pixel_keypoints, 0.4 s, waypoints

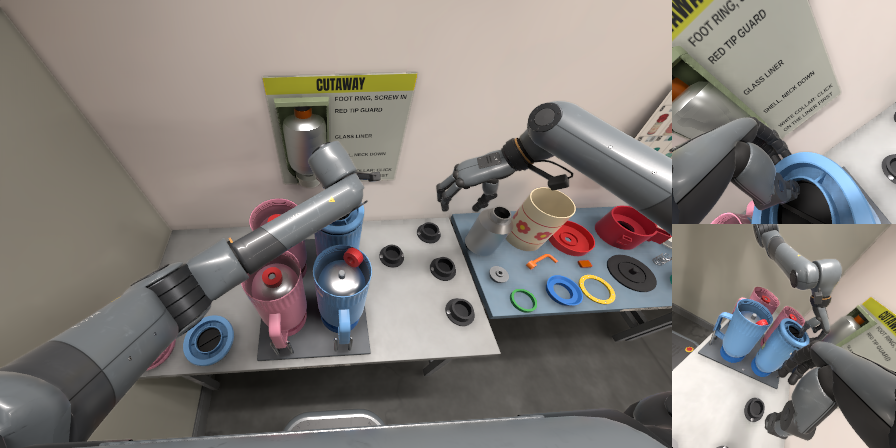R 287 -44 654, 0 61 79, -99 -12 9, 52, tips 17 12 124, 27 82 125, 6 81 124, -13 40 67. L 3 -78 763, 1 61 79, 6 79 -61, 30, tips 17 -23 124, 26 -69 125, 6 -70 124, -13 -42 57. Base. Camera 870, 0 -61 -79

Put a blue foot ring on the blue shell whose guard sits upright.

R645409499642472499605467500t500500500i500500500m500499500r500500500 L500398491501463488500440495t500503500i500497500m500497500r500501500 B500500500
